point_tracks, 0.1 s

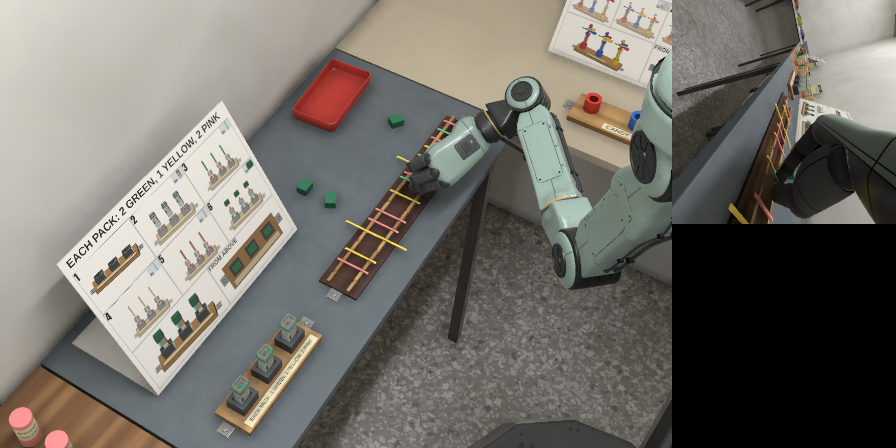R 158 -83 1870, -59 26 76, -56 55 -62, 0, tips 19 46 148, 23 66 150, 8 52 83, -13 50 74. Base. Camera 1449, 1 -62 -78
0: (459.5, 160.8, 1.778)
1: (419.4, 177.5, 1.876)
2: (414.2, 182.9, 1.864)
3: (0.019, 0.046, 0.148)
4: (0.023, 0.066, 0.150)
5: (0.008, 0.052, 0.083)
6: (-0.013, 0.050, 0.074)
base: (0.000, 0.000, 0.000)

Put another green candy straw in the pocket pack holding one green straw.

0: (460.6, 157.0, 1.773)
1: (419.7, 174.5, 1.869)
2: (414.4, 179.8, 1.856)
3: (0.020, 0.048, 0.147)
4: (0.023, 0.063, 0.149)
6: (-0.014, 0.049, 0.074)
base: (0.000, 0.000, -0.001)
